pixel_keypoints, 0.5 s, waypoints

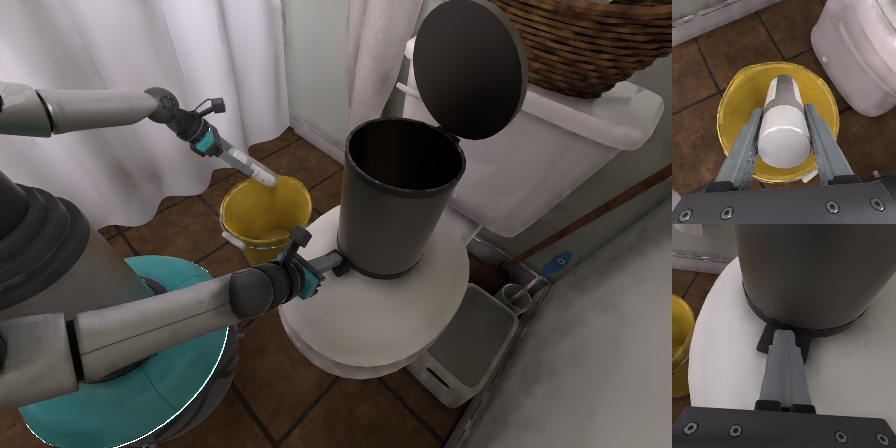R -3 72 608, 52 -11 84, 74 55 -39, 0. L -233 -153 777, 53 37 76, 38 70 -61, 43. Camera 966, 6 -62 -78

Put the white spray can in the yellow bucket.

R459575504492548506501560502 L380413580412458590408439575
